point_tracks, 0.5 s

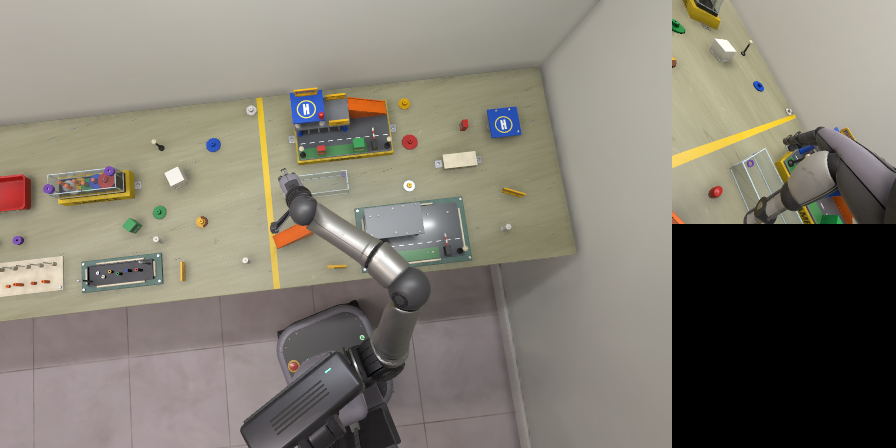R -123 -85 1216, 0 16 99, -42 -90 15, 81, tips 12 -11 103, 20 89 104, 5 90 105, -9 34 55. Base. Camera 1319, 0 -16 -99
0: (284.5, 180.7, 1.097)
1: (297.1, 208.4, 1.209)
2: (282.1, 175.5, 1.223)
3: (0.012, -0.011, 0.103)
4: (0.020, 0.089, 0.104)
5: (0.005, 0.090, 0.105)
6: (-0.009, 0.034, 0.055)
base: (0.000, 0.000, 0.000)

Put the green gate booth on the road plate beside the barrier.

0: (284.3, 180.8, 1.097)
1: (296.8, 208.4, 1.208)
2: (281.9, 175.6, 1.223)
3: (0.012, -0.010, 0.103)
base: (0.025, 0.125, 0.193)
